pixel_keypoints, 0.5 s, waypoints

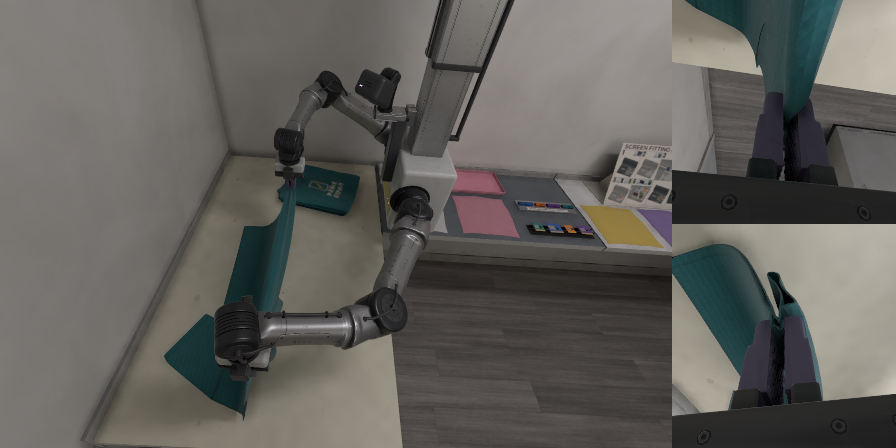R -159 -141 1062, -6 69 72, 100 8 1, 6. L -181 301 637, -6 69 72, 100 8 1, 6. Base. Camera 935, 7 -69 -72

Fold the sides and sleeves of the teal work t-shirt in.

R453397500449439500459440500 L406675500422709500407708500 B500500500
